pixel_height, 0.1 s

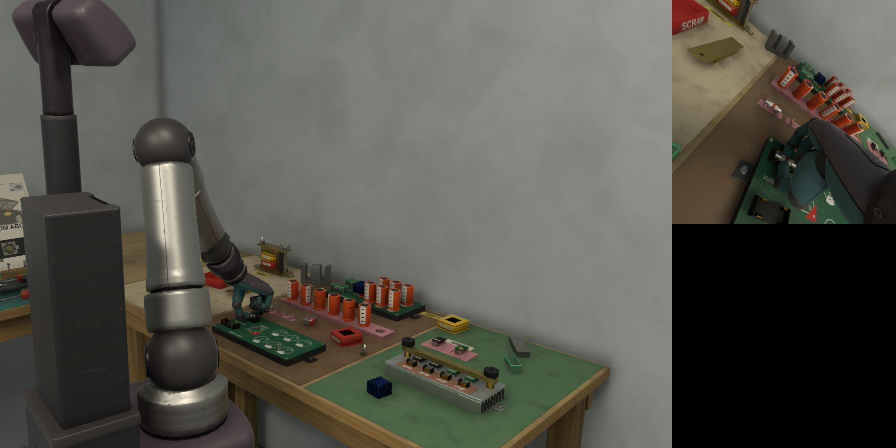R -186 560 1420, 0 100 1, 73 0 68, 0, tips 17 36 105, 19 55 106, 7 45 62, -10 43 56, -22 42 51. Base. Camera 574, 1 22 98, 100 -2 0

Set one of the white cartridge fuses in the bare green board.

R251320013499500500500t500501500i500499500r500500500l500500500 B500500500
